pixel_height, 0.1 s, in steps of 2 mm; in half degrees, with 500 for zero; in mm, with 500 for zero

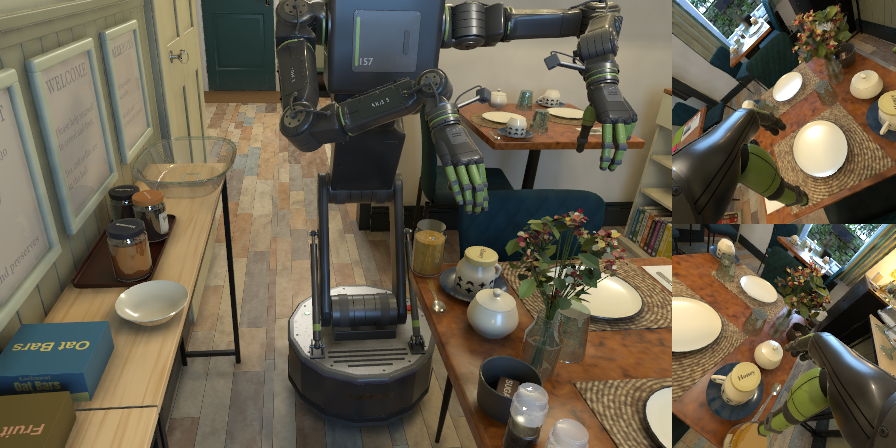R 266 403 928, 12 99 -2, 27 -6 -96, 96, tips 15 -12 123, 21 106 124, 4 106 125, -13 107 122, -28 103 103. L 532 335 989, 0 100 -1, -9 1 100, 90, tips 15 6 124, 24 -99 125, 7 -100 126, -10 -40 66, -22 -39 59. Camera 1365, 1 45 89, 100 -2 0

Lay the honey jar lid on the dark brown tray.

R475205472498496515500t500500500i500499500m500500500r500500500l500502500 L593154515500500500501t500500500i500500500m500500500r500500499l500500500
